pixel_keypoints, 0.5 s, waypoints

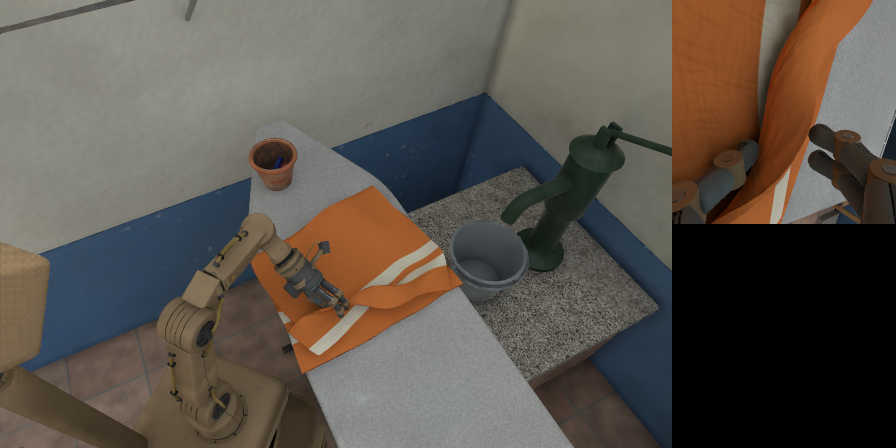R -3 173 948, 63 70 34, 58 -12 -81, 31, tips 0 -23 122, 10 22 123, -10 22 123. Camera 1791, -3 -58 -82

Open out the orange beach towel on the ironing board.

R435597469468657469480661472t500500500i500500500m500500500
